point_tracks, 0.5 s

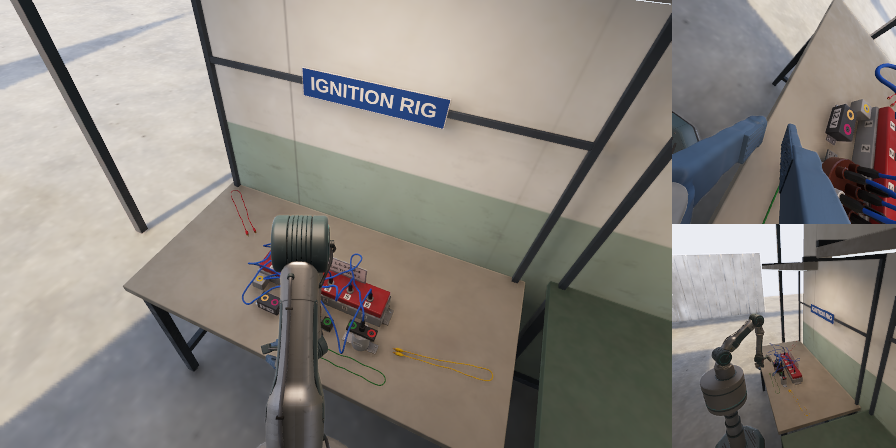R -190 383 1136, -49 27 83, 23 -88 42, 23. Base. Camera 1179, 2 -70 -71
0: (288.3, 347.0, 1.037)
1: (271.4, 353.9, 1.127)
2: (275.6, 339.7, 1.145)
base: (0.000, 0.000, 0.000)

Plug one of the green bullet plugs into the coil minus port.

0: (301.2, 356.9, 1.062)
1: (277.3, 353.2, 1.149)
2: (285.1, 341.0, 1.167)
